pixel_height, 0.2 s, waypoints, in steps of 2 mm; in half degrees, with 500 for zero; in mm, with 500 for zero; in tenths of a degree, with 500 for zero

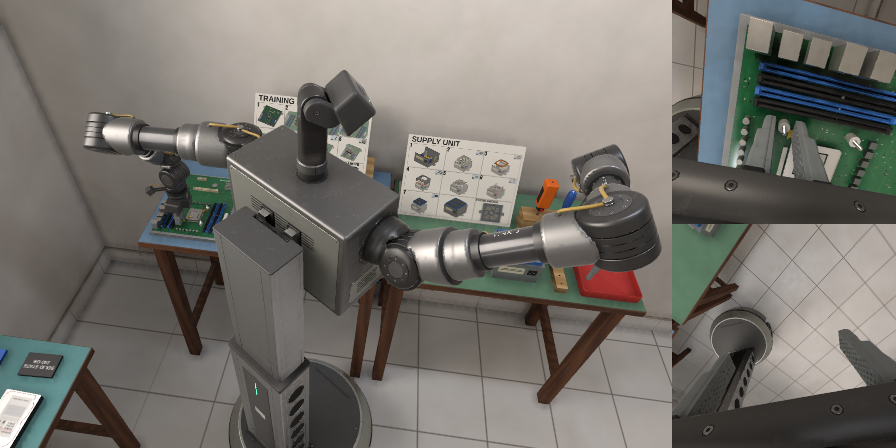R 577 862 724, 0 100 0, 74 0 -67, 110. L -492 1243 1182, -11 99 1, 13 1 99, 19. Base. Camera 2129, 3 73 69, 100 -4 0

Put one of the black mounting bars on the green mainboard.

R565259633 L178215449500500500507 B500500500
